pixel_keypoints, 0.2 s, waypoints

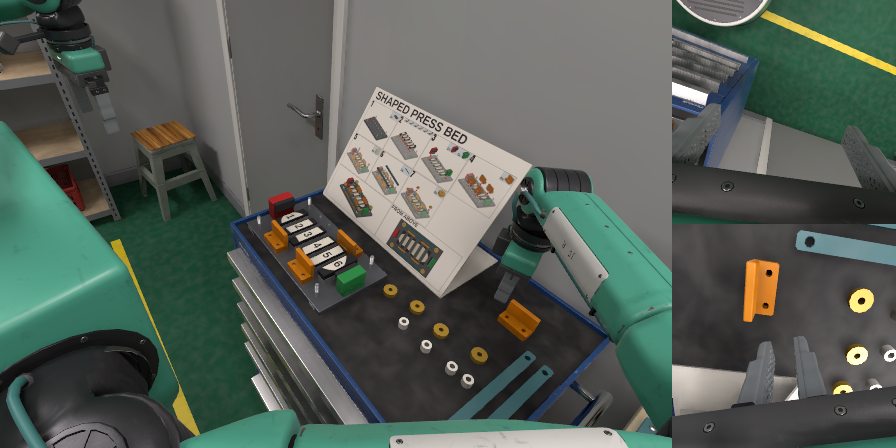R 298 117 666, -6 77 63, -58 49 -65, 18. L -442 -201 700, -5 77 64, -73 -47 50, 110. Base. Camera 593, 5 -76 -64

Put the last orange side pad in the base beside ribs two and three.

R718533503695597501683615504 L237235500 B500500500
